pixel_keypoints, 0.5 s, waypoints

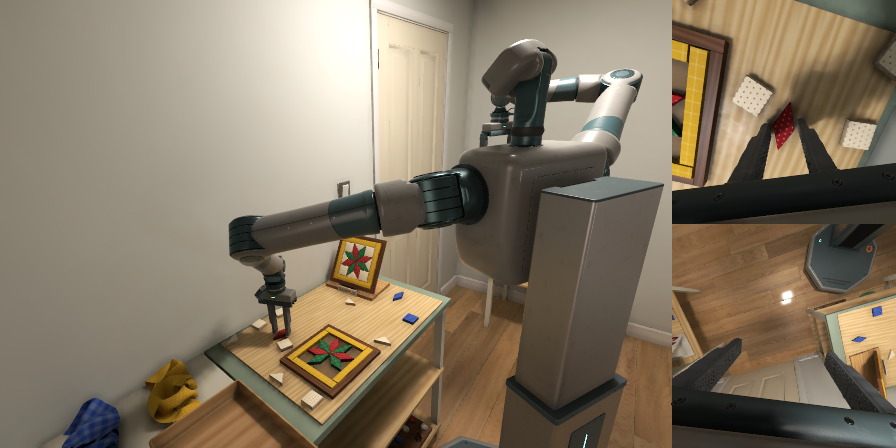R 643 -237 1306, 6 95 32, -92 18 -35, 128. L -199 388 1184, 6 95 32, -95 -4 31, 42. Base. Camera 763, -6 -95 -32

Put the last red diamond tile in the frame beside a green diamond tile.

R660365500670408500643414500 L441615500443657494448657505 B500500500
